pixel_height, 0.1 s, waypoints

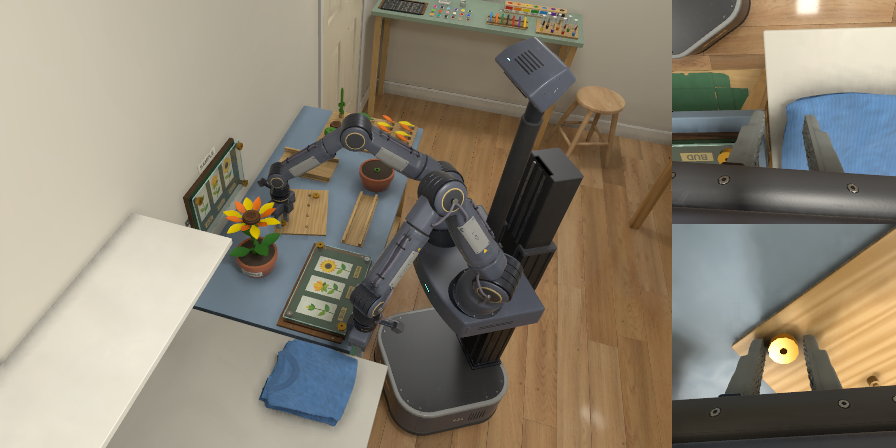R -167 1312 1269, 0 100 0, 55 0 84, 35. L 101 1227 712, 0 100 0, -41 0 -91, 35. Base. Camera 1335, 2 72 69, 100 -2 0

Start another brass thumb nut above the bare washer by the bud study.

R281221023500501501465 L361345107 B500500500
